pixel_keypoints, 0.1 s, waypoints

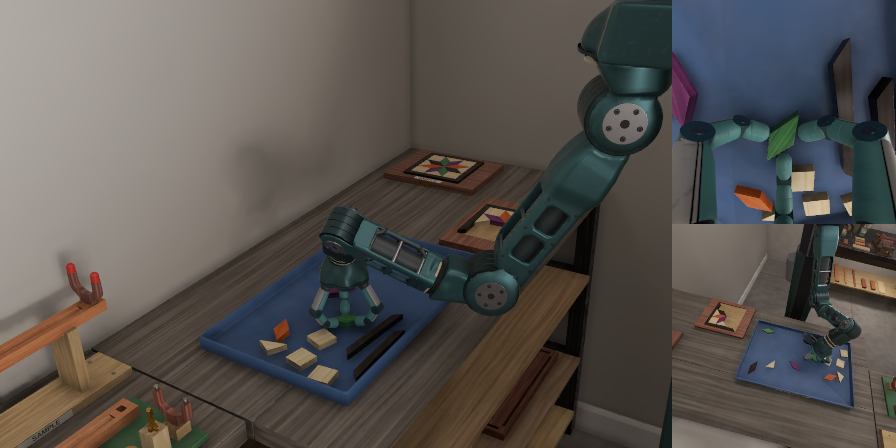R 20 187 1412, 5 90 43, 5 43 -90, 37, tips 0 -27 136, 23 13 136, -23 13 136. Base. Camera 791, -5 -90 -43

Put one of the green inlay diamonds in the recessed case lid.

R506562500508634497510654503t500506500i496498500m504498500 B501500500
